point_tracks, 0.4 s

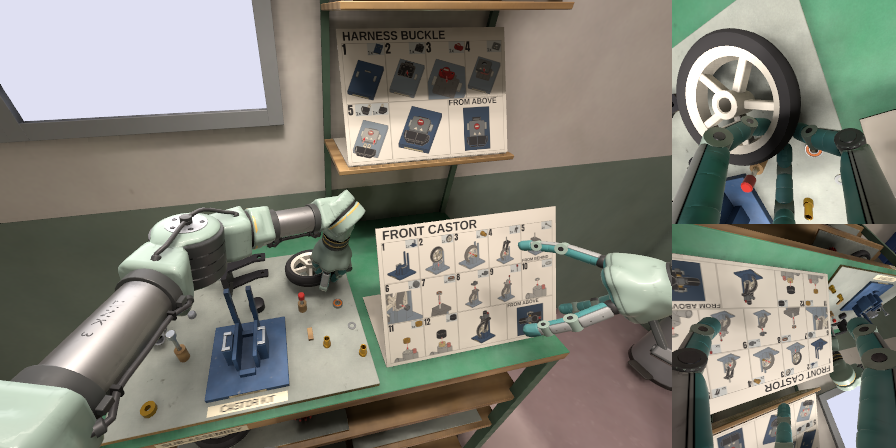R 346 116 475, -53 28 80, -81 -43 -39, 142, tips 0 -82 147, 71 41 147, -71 41 147. L -24 144 737, -15 70 70, 95 -10 31, 21, tips 0 18 144, 22 -11 146, -12 -6 142. Base. Camera 615, 0 -80 -60
0: (643.3, 285.1, 0.379)
1: (566.5, 307.7, 0.506)
2: (515.1, 274.9, 0.443)
3: (0.000, -0.082, 0.147)
4: (0.071, 0.041, 0.147)
5: (-0.071, 0.041, 0.147)
10: (332.2, 248.9, 0.654)
11: (333.2, 277.2, 0.744)
12: (317.9, 279.8, 0.731)
13: (0.000, 0.018, 0.144)
14: (0.022, -0.011, 0.146)
15: (-0.012, -0.006, 0.142)
base: (0.000, 0.000, 0.000)

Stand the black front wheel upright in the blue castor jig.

0: (643.6, 285.3, 0.378)
1: (566.6, 307.9, 0.506)
2: (515.3, 275.1, 0.442)
10: (336.2, 242.1, 0.547)
11: (335.4, 276.5, 0.635)
12: (324.5, 278.9, 0.627)
13: (0.001, 0.002, 0.135)
14: (-0.010, 0.009, 0.123)
15: (0.006, -0.005, 0.133)
